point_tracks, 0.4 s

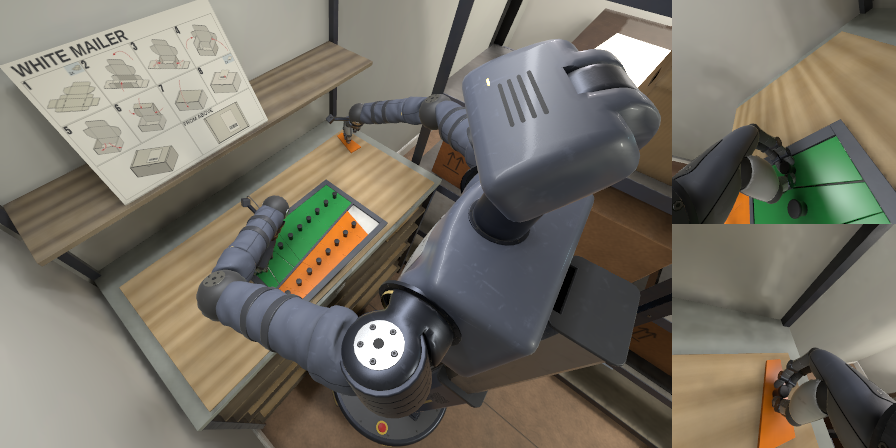R 53 -366 1286, -1 56 83, -12 -82 56, 7, tips 16 34 124, 24 58 125, 7 56 125, -10 41 58, -21 41 53. L -240 131 934, -2 56 83, 56 -68 47, 7, tips 15 -34 124, 24 -57 125, 6 -54 125, -10 -43 56, -22 -42 51. Base. Camera 889, 1 -56 -83
0: (348.6, 113.5, 1.187)
1: (347.7, 139.8, 1.279)
2: (346.8, 135.6, 1.294)
3: (0.016, 0.034, 0.124)
4: (0.024, 0.058, 0.125)
5: (0.007, 0.056, 0.125)
6: (-0.010, 0.041, 0.058)
7: (-0.021, 0.041, 0.053)
10: (249.7, 246.0, 0.834)
11: (260.9, 261.8, 0.940)
12: (255.0, 268.3, 0.928)
13: (0.015, -0.034, 0.124)
14: (0.024, -0.057, 0.125)
15: (0.006, -0.054, 0.125)
16: (-0.010, -0.043, 0.056)
17: (-0.022, -0.042, 0.051)
base: (0.000, 0.000, 0.000)

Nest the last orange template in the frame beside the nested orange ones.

0: (349.1, 105.1, 1.155)
1: (348.0, 132.1, 1.248)
2: (347.3, 128.9, 1.260)
3: (0.017, 0.043, 0.121)
4: (0.023, 0.053, 0.123)
5: (0.006, 0.051, 0.123)
6: (-0.011, 0.042, 0.057)
7: (-0.021, 0.042, 0.051)
10: (249.6, 245.8, 0.834)
11: (261.4, 261.0, 0.941)
12: (254.3, 268.8, 0.926)
13: (0.015, -0.030, 0.124)
14: (0.024, -0.060, 0.126)
15: (0.006, -0.057, 0.125)
16: (-0.011, -0.043, 0.056)
17: (-0.021, -0.041, 0.051)
